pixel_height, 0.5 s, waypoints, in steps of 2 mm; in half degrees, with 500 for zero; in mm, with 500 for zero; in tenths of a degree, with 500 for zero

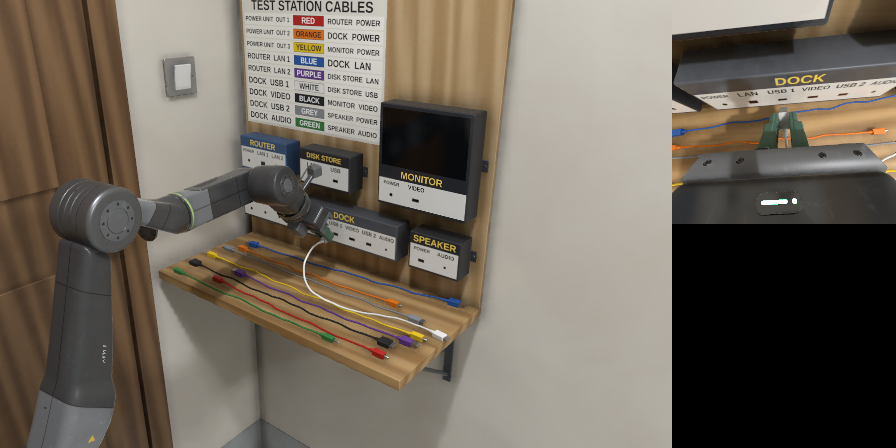R -25 514 1217, 44 71 55, 78 0 -62, 15. Base. Camera 1426, 0 37 93, 100 0 0

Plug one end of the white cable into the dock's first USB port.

R325232456500500500485
